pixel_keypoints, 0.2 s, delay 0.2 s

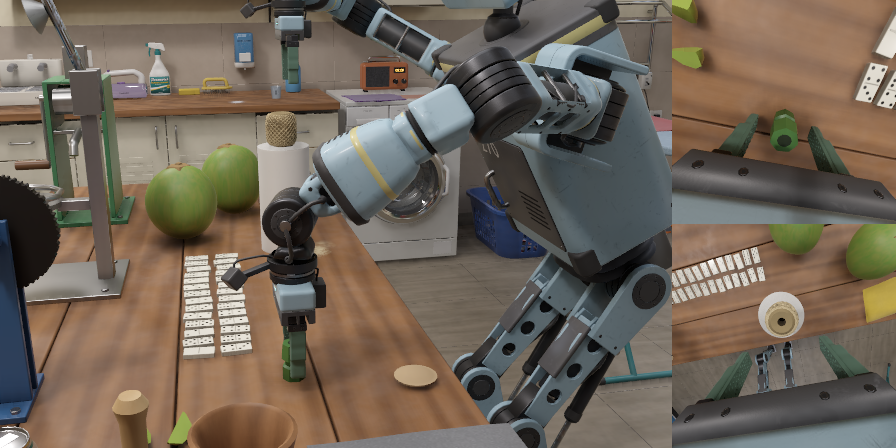R -96 -311 1514, 1 96 28, -18 -27 94, 94. L -60 190 1036, 0 96 29, -19 -28 94, 70. Camera 1292, -1 -96 -29

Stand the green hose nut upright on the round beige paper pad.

R452190500457282500450275500 L456585502454679502462723502
